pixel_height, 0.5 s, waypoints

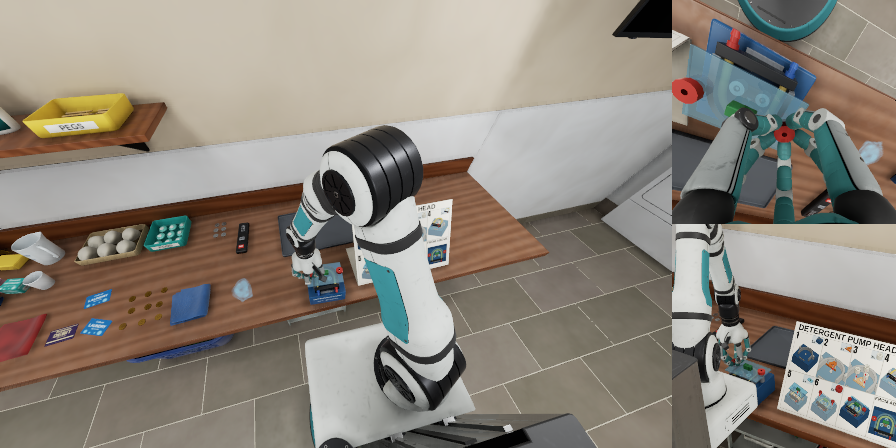R -98 762 402, 0 100 0, -96 0 29, 20, tips 0 -18 146, 17 -6 146, 11 15 146, -11 16 145, -17 -5 146. Base. Camera 881, 0 76 65, 100 0 0

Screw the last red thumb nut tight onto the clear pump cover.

R309273121500619500486t500504498i491504495m493492495r505492495l511503494 B500500500
